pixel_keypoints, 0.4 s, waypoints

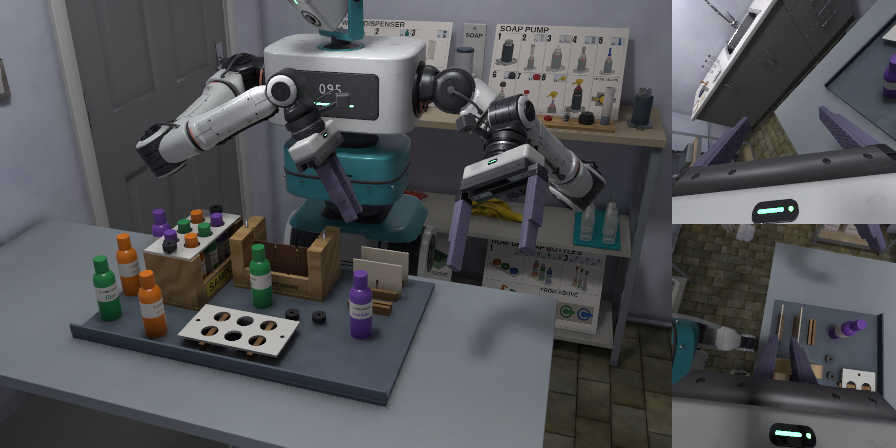R 30 -24 1247, 46 85 26, -33 43 -84, 22. L 228 44 987, -24 87 -44, -60 22 77, 128. Base. Camera 1541, -2 -89 -45

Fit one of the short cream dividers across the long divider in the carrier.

R507434517539507516532522517 L662442500615556500691528500 B500500500
